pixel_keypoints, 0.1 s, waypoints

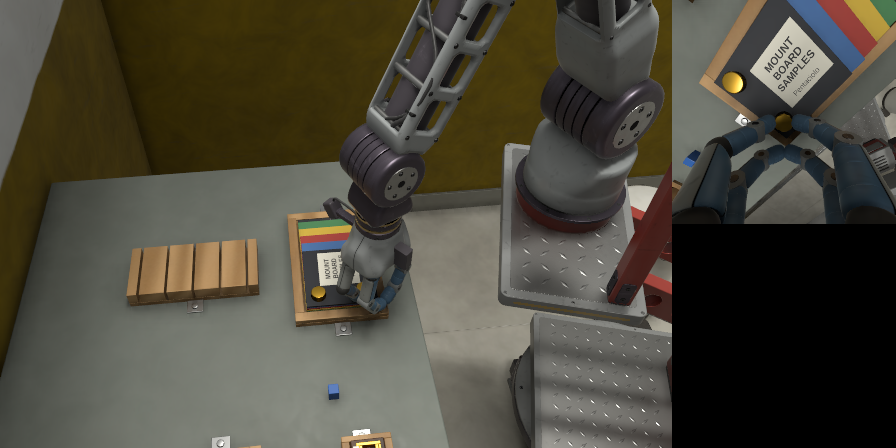R 54 99 930, 0 67 74, 67 -55 50, 16, tips 19 -16 147, 18 16 146, -18 6 143, -18 -6 143. Base. Camera 1660, 0 -67 -74

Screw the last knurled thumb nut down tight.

R540520500527615499545589501t500500499i500501500m500501500r500499500 B500500501
